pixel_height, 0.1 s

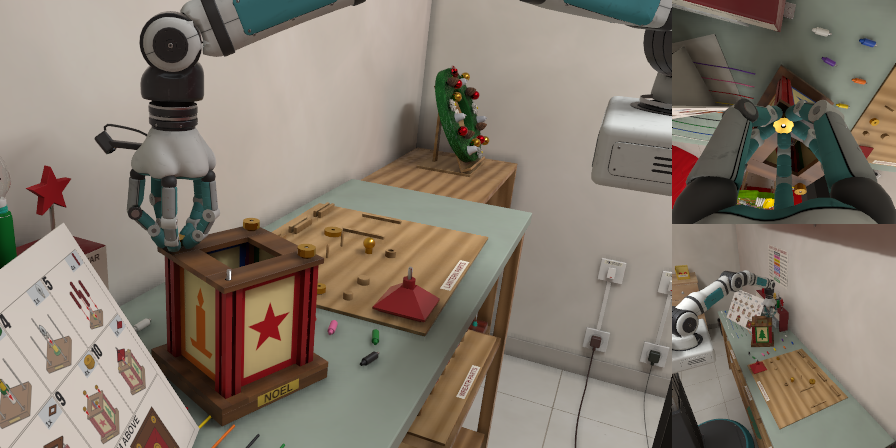R -194 322 805, 0 100 0, 92 0 39, 18, tips 0 -17 146, 16 -5 145, 10 14 145, -10 14 145, -17 -6 145. Base. Camera 526, 2 34 94, 100 -6 0

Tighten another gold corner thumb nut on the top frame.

R175235204500500500487t500501500i499500500m500499500r501499500l501500500 B500500500
